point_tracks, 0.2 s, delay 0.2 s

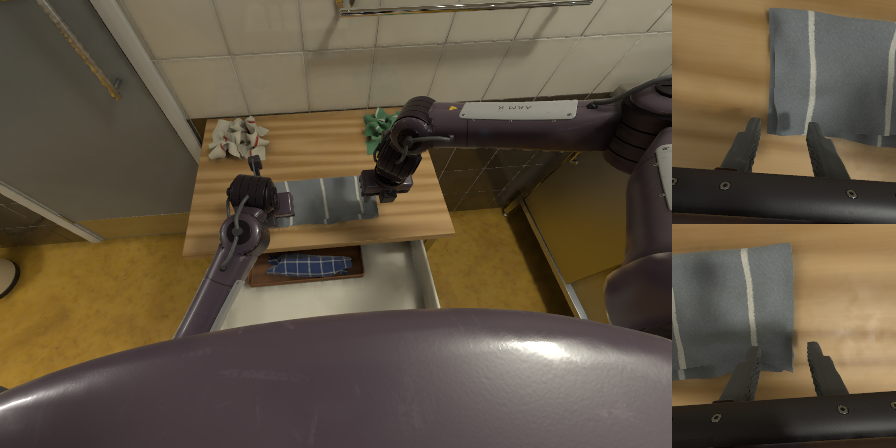R 106 -70 724, -6 27 96, 99 -10 9, 44. L -151 -23 701, -2 14 99, 99 -12 4, 44. Base. Camera 786, 0 -47 -88
0: (386.9, 176.3, 0.609)
1: (363.7, 197.1, 0.721)
2: (387.6, 194.9, 0.727)
10: (264.0, 204.1, 0.583)
11: (287.8, 212.5, 0.703)
12: (262.5, 215.5, 0.700)
base: (0.000, 0.000, 0.000)

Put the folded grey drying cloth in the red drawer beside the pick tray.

0: (365.8, 149.6, 0.636)
1: (346.5, 179.4, 0.741)
2: (370.0, 178.3, 0.748)
10: (284.5, 210.6, 0.582)
11: (305.9, 212.2, 0.702)
12: (280.9, 215.2, 0.702)
